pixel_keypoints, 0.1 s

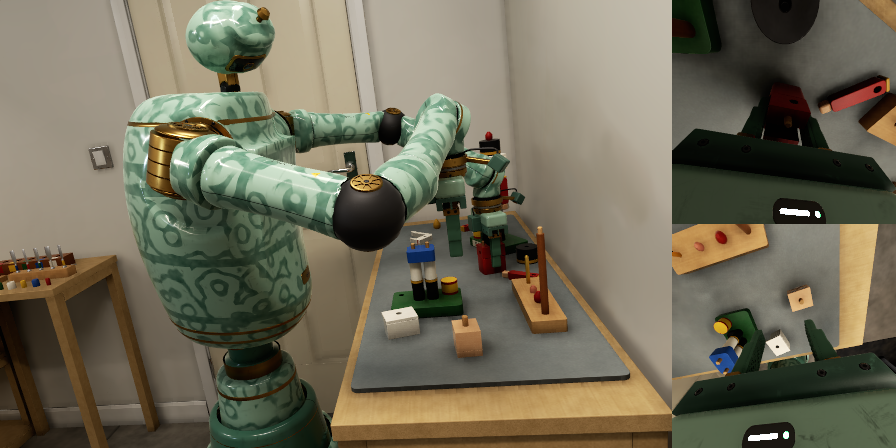R 206 34 874, 16 96 23, -18 26 -95, 56. L 374 83 1215, 16 96 23, 8 22 -97, 41. Base. Camera 1255, -15 -96 -23

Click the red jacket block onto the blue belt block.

R610426500 L649478500655553517652549485 B500500500
